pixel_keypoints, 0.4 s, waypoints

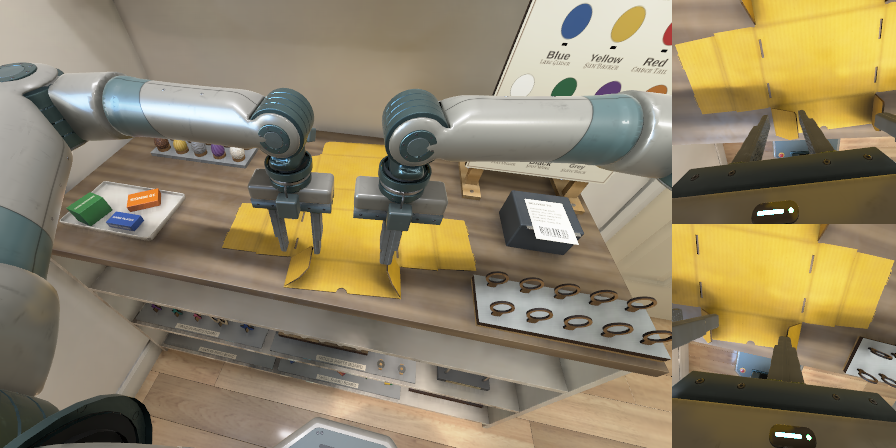R 92 58 544, 0 66 75, 99 8 -7, 0. L -69 40 581, 0 66 75, 99 8 -7, 54. Base. Head 13 48. Camera 524, 0 -67 -75

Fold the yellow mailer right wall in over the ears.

R578530418557593432569594432 L488431607516500589464493593 B500500500
